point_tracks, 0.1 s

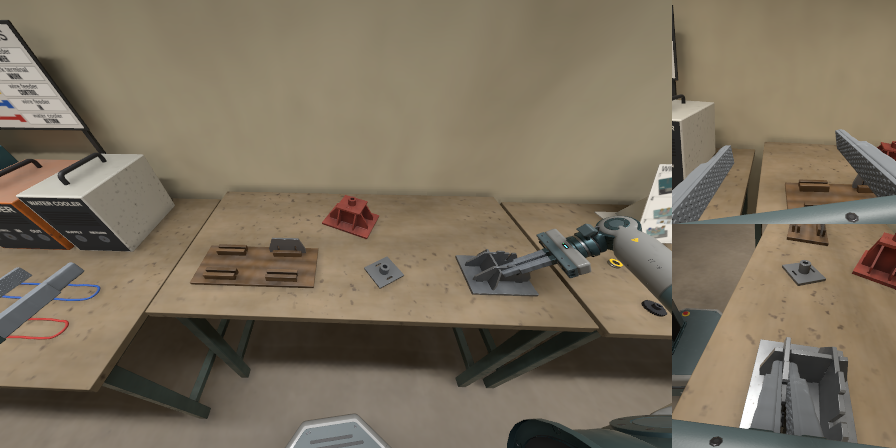R 517 143 684, -76 46 46, 3 -68 73, 6. L -524 90 401, 11 -63 77, 97 -11 -22, 128. Base. Camera 638, 0 -73 -68
0: (551.7, 254.2, 0.629)
1: (506.6, 273.4, 0.674)
2: (502.1, 266.3, 0.693)
10: (-55.5, 343.1, 0.308)
11: (71.5, 270.9, 0.385)
12: (14.8, 275.6, 0.417)
base: (0.000, 0.000, 0.000)

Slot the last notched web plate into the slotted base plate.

0: (550.6, 255.2, 0.632)
1: (505.2, 273.4, 0.679)
2: (501.9, 267.9, 0.694)
10: (-55.8, 343.3, 0.308)
11: (71.2, 270.9, 0.384)
12: (14.7, 275.8, 0.417)
